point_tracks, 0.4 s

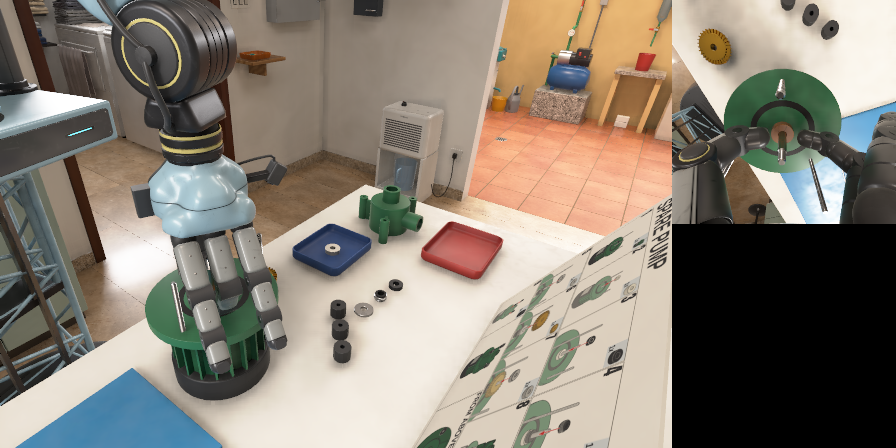R -151 80 517, -3 86 51, 51 45 -73, 33, tips 0 -30 157, 30 122 159, 0 27 160, -30 125 157. Base. Camera 467, 3 -86 -51
0: (200.5, 201.8, 0.456)
1: (206.9, 276.1, 0.536)
2: (219.8, 300.3, 0.497)
3: (0.000, -0.030, 0.157)
4: (0.030, 0.122, 0.159)
5: (0.000, 0.027, 0.160)
6: (-0.030, 0.125, 0.157)
base: (0.000, 0.000, 0.000)

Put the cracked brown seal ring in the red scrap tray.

0: (200.5, 202.0, 0.456)
1: (208.0, 278.2, 0.533)
2: (218.6, 298.2, 0.501)
3: (0.000, -0.025, 0.158)
4: (0.030, 0.124, 0.157)
5: (0.000, 0.022, 0.160)
6: (-0.030, 0.124, 0.157)
